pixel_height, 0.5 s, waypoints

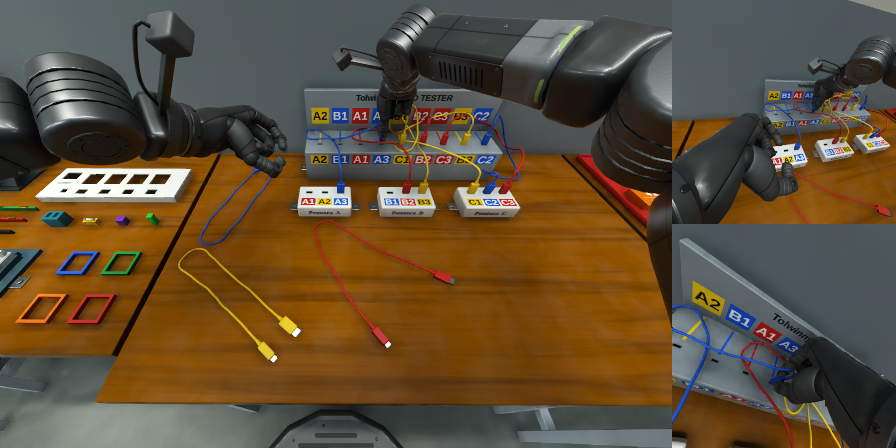R 112 304 541, 2 100 -1, 17 0 99, 0, tips 14 38 125, 17 56 126, 6 45 63, -10 42 56, -22 42 51. L -77 233 332, 71 71 4, 5 0 -100, 15, tips 17 -25 106, 17 -68 107, 7 -43 74, -10 -40 66, -21 -39 60. Base. Head 0 36. Camera 424, 0 76 65, 100 0 0

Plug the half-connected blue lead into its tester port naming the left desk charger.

R383132115500501500500t503526489i504475488m500500501r500501500l501498501 L286158190500500500501t500500500m500500500r500500500l500500500 B500500500 E499500
